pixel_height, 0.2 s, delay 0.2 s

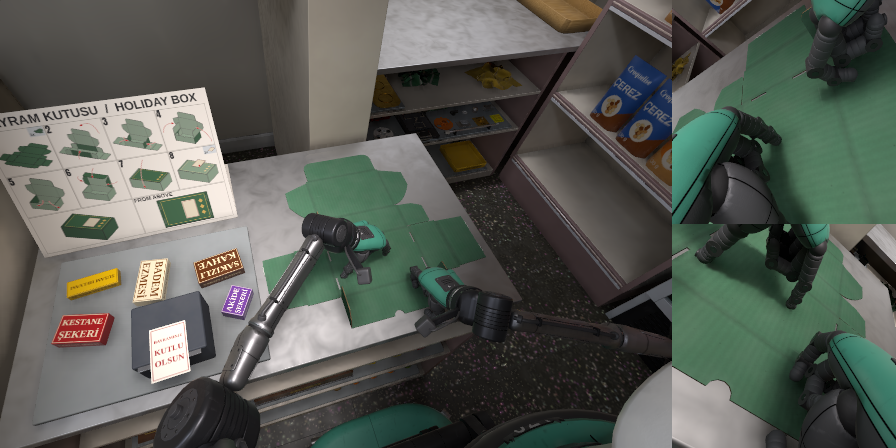R 222 694 298, -3 100 5, -29 -5 96, 30, tips 15 16 107, 16 78 108, 6 44 74, -10 40 66, -21 39 60. L 108 684 384, 2 100 1, -85 3 -53, 71, tips 15 14 122, 15 -100 125, 6 -44 75, -10 -40 66, -22 -40 60. Base. Camera 696, 4 81 58, 100 -5 0

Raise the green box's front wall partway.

R418300000500500500501i500501500m500500500l500500500 L365265000500501499485t499484504i501509502m499500499r500500500l500500500 B500500500
